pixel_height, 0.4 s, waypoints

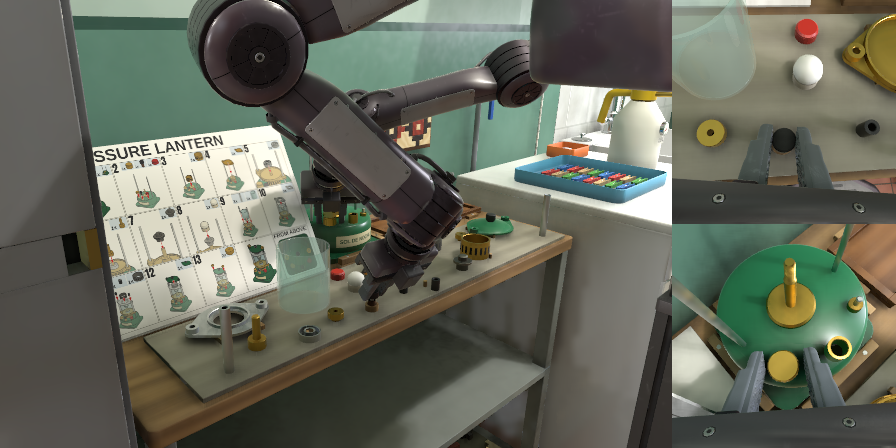R -12 346 1029, -2 81 59, 100 0 4, 34. L 60 388 785, -32 81 49, 84 0 54, 20. Base. Camera 433, 0 33 94, 100 0 0

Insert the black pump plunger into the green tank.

R329215088500423500500 L372289044500500500495 B500500500
